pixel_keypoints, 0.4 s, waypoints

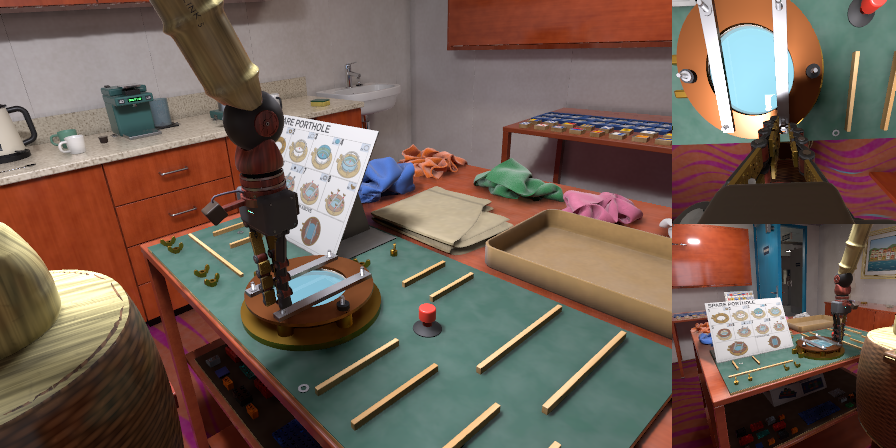R -90 112 733, 8 91 40, 62 27 -74, 14. Base. Camera 487, -8 -91 -40

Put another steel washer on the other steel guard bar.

R434504502439600500449610505 B500500500
